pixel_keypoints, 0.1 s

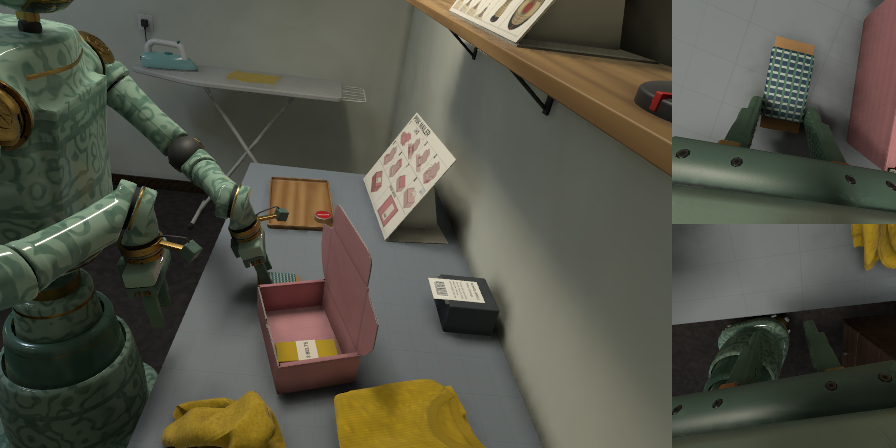R -315 154 840, 3 86 51, 10 50 -86, 44. L -162 116 1097, 25 78 57, 15 55 -82, 49. Base. Camera 695, 11 -86 -49

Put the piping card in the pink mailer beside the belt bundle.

R309544500 L412517503431587507430563499 B500500500
